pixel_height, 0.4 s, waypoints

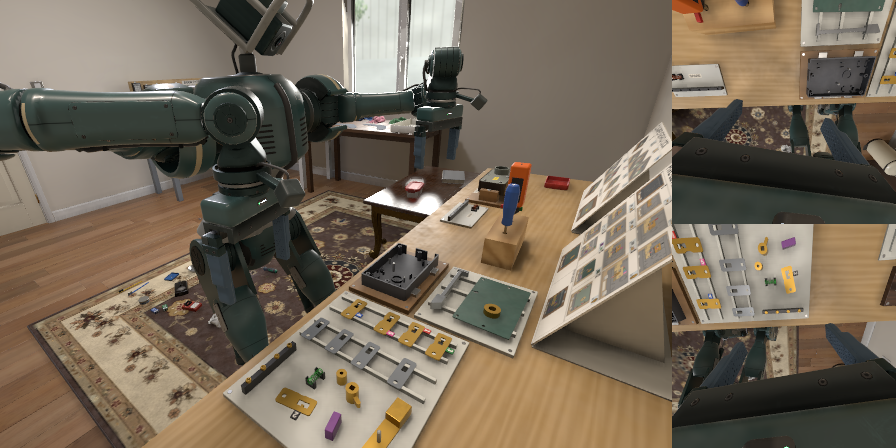R -119 255 408, -1 100 0, -46 0 -89, 110. L 233 209 813, -1 100 1, -80 0 -61, 110. Base. Camera 454, -1 42 91, 100 3 0

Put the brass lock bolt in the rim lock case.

R256269200500501500500 L435158245 B513549513
